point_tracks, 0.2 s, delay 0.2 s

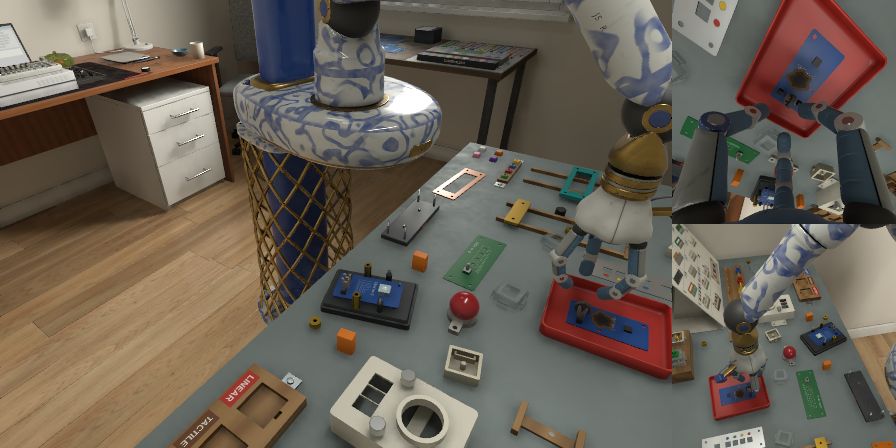R 364 80 607, 1 83 56, -47 50 -73, 38, tips 0 -27 147, 23 13 147, -23 13 146. Base. Camera 480, -2 -83 -56
0: (616.1, 208.2, 0.540)
1: (585.9, 266.6, 0.628)
2: (584.6, 290.5, 0.586)
3: (0.000, -0.027, 0.147)
4: (0.023, 0.013, 0.147)
5: (-0.023, 0.013, 0.146)
base: (0.000, 0.000, 0.000)

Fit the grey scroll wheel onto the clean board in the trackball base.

0: (621.6, 216.4, 0.546)
1: (592.4, 273.4, 0.634)
2: (588.3, 296.7, 0.593)
4: (0.024, 0.014, 0.147)
5: (-0.024, 0.014, 0.147)
